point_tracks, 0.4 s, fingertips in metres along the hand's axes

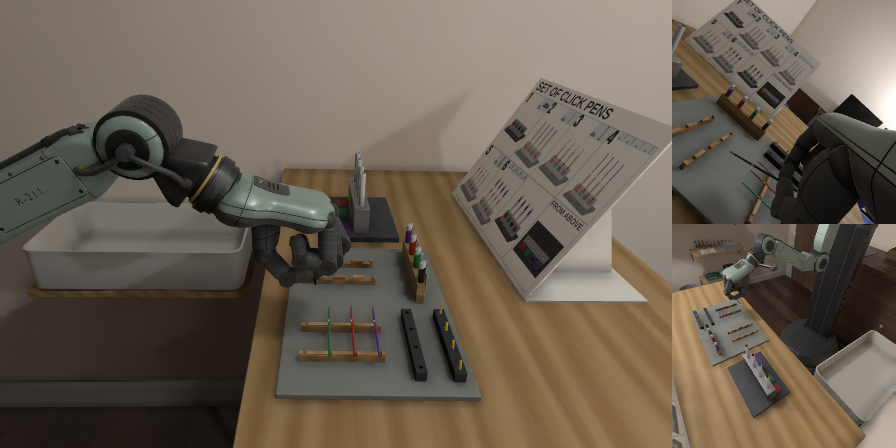R -24 72 591, 25 88 41, 96 -28 2, 0, tips 23 48 129, 26 61 131, 8 54 77, -13 52 68. Camera 1225, 3 -90 -43
0: (287.7, 193.5, 0.541)
1: (307.9, 282.9, 0.590)
2: (323.3, 278.3, 0.591)
3 thumb: (0.023, 0.048, 0.129)
4 index: (0.026, 0.061, 0.131)
5 middle: (0.008, 0.054, 0.077)
6 ring: (-0.013, 0.052, 0.068)

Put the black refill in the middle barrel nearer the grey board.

0: (289.8, 150.8, 0.601)
1: (320.5, 237.8, 0.628)
2: (333.9, 231.2, 0.631)
3 thumb: (0.024, 0.054, 0.125)
4 index: (0.026, 0.057, 0.128)
5 middle: (0.009, 0.054, 0.077)
